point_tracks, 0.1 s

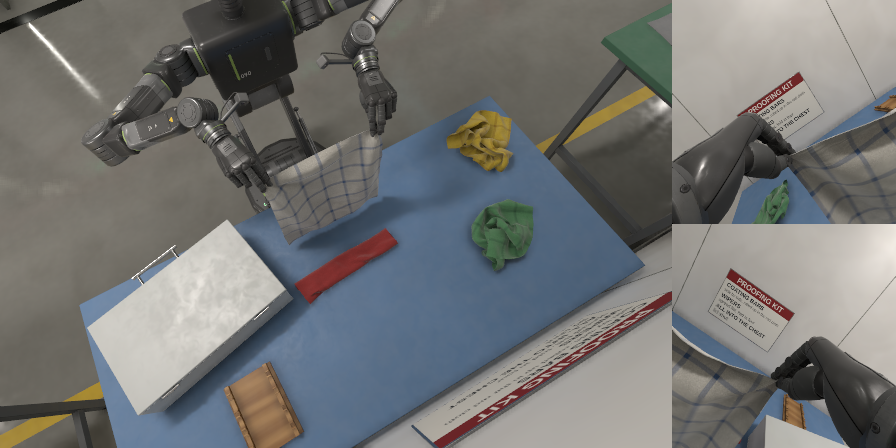R -172 -93 908, 46 68 58, 44 39 -81, 0, tips 14 44 124, 26 47 125, 6 49 126, -10 43 56, -22 42 51. L 99 -233 946, 17 83 54, -25 -49 83, 0, tips 15 -43 124, 24 -47 125, 6 -47 125, -10 -43 56, -22 -42 51. Base. Camera 2019, -6 -38 -92
0: (232.5, 144.2, 0.839)
1: (262.0, 182.9, 0.916)
2: (264.4, 185.4, 0.900)
3: (0.014, 0.044, 0.124)
4: (0.026, 0.047, 0.125)
5: (0.006, 0.049, 0.126)
6: (-0.010, 0.043, 0.056)
7: (-0.022, 0.042, 0.051)
10: (369.1, 80.0, 0.881)
11: (373.4, 128.4, 0.954)
12: (376.1, 130.7, 0.937)
13: (0.015, -0.043, 0.124)
14: (0.024, -0.047, 0.125)
15: (0.006, -0.047, 0.125)
16: (-0.010, -0.043, 0.056)
17: (-0.022, -0.042, 0.051)
base: (0.000, 0.000, 0.000)

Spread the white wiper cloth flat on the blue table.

0: (232.3, 144.1, 0.839)
1: (261.8, 182.8, 0.917)
2: (264.3, 185.4, 0.900)
3: (0.019, 0.072, 0.110)
4: (0.019, 0.034, 0.118)
5: (0.005, 0.034, 0.117)
7: (-0.021, 0.041, 0.051)
10: (368.8, 79.7, 0.881)
11: (373.2, 128.2, 0.954)
12: (375.9, 130.5, 0.937)
13: (0.018, -0.070, 0.111)
14: (0.018, -0.033, 0.118)
15: (0.004, -0.034, 0.117)
17: (-0.021, -0.042, 0.051)
base: (0.001, 0.021, 0.000)
